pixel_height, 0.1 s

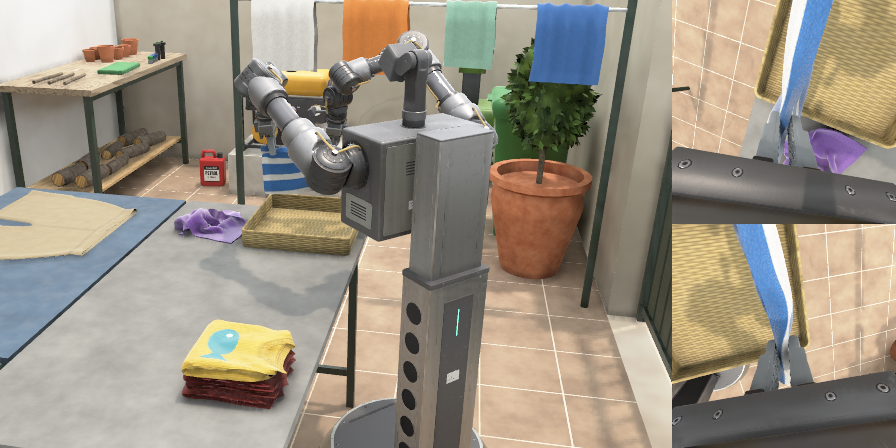R -1 666 2324, -7 97 25, 12 -24 96, 12. L -203 667 2347, 13 97 22, -8 23 -97, 11. Base. Camera 923, 1 37 93, 100 -1 0

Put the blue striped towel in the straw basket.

R331151257500500500495 L272149256500500500496 B500500469
